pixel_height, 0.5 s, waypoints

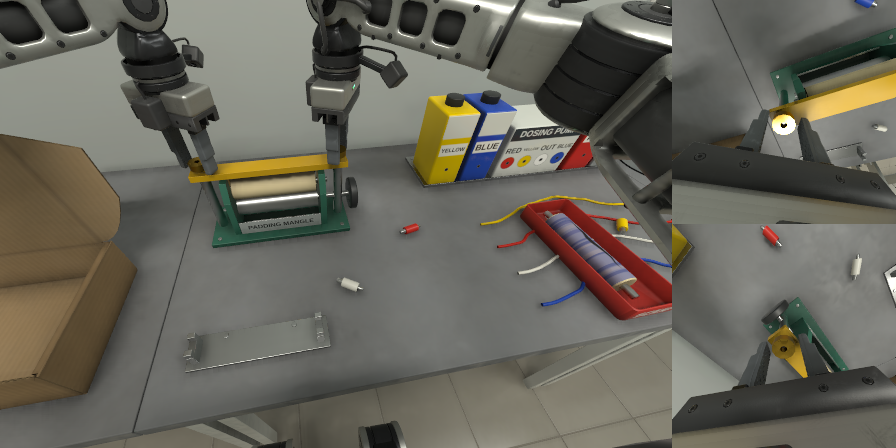R 3 246 419, 0 100 0, -27 0 -96, 41. L -229 246 379, 0 100 0, 93 0 -37, 41. Base. Head -8 46. Camera 402, 0 72 69, 100 0 0

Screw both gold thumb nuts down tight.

R337149156500364500500 L196161157501364500500 B500500500
